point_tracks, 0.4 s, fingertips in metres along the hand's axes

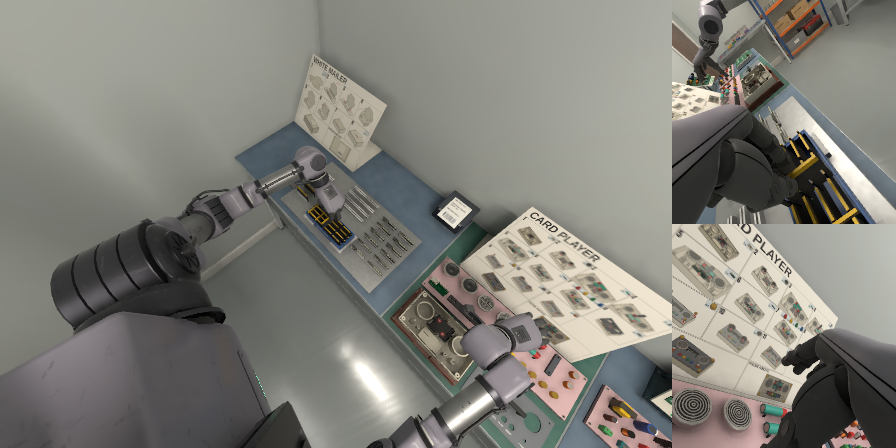R 488 284 674, 39 37 84, 89 -40 -24, 96, tips 15 -12 123, 26 105 124, 5 106 125, -16 106 122, -40 102 103. L -21 -28 856, 4 46 89, -62 -68 38, 0, tips 15 -41 124, 21 -54 125, 5 -53 125, -12 -43 56, -28 -40 51. Base. Camera 869, 0 -43 -90
0: (520.0, 323.6, 0.573)
1: (487.5, 330.2, 0.688)
2: (531.3, 317.9, 0.660)
3 thumb: (0.015, -0.012, 0.123)
4 index: (0.026, 0.105, 0.124)
5 middle: (0.005, 0.106, 0.125)
6 ring: (-0.016, 0.106, 0.122)
7 little: (-0.040, 0.102, 0.103)
10: (326.8, 196.6, 0.750)
11: (327.5, 213.4, 0.860)
12: (330.9, 217.2, 0.852)
13 thumb: (0.015, -0.041, 0.124)
14 index: (0.021, -0.054, 0.125)
15 middle: (0.005, -0.053, 0.125)
16 ring: (-0.012, -0.043, 0.056)
17 little: (-0.028, -0.040, 0.051)
base: (0.000, 0.000, 0.000)

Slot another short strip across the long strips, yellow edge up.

0: (520.1, 323.6, 0.572)
1: (487.6, 330.2, 0.688)
2: (531.3, 317.9, 0.660)
10: (327.3, 201.0, 0.775)
11: (327.9, 216.7, 0.886)
12: (331.3, 220.4, 0.878)
13 thumb: (0.014, -0.040, 0.124)
14 index: (0.021, -0.056, 0.126)
15 middle: (0.005, -0.055, 0.125)
17 little: (-0.027, -0.040, 0.051)
